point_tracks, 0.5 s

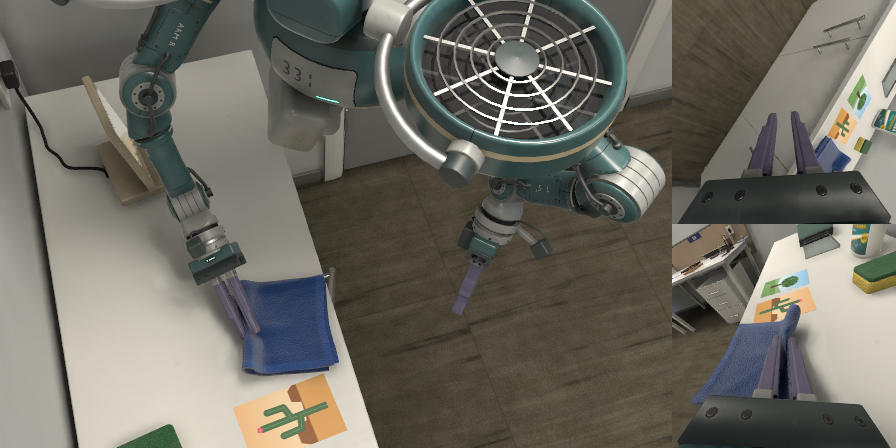R -142 170 1513, 43 90 -1, -88 42 20, 8. L 203 127 1514, -28 83 49, -39 37 -84, 20. Camera 1439, 2 -50 -87
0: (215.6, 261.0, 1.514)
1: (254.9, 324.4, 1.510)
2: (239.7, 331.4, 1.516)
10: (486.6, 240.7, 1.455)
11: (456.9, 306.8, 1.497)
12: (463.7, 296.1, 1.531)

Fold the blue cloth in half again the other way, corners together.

0: (191.3, 271.3, 1.512)
1: (232.5, 333.2, 1.513)
2: (220.3, 339.3, 1.520)
10: (486.7, 240.7, 1.455)
11: (457.1, 306.7, 1.497)
12: (463.9, 296.0, 1.531)
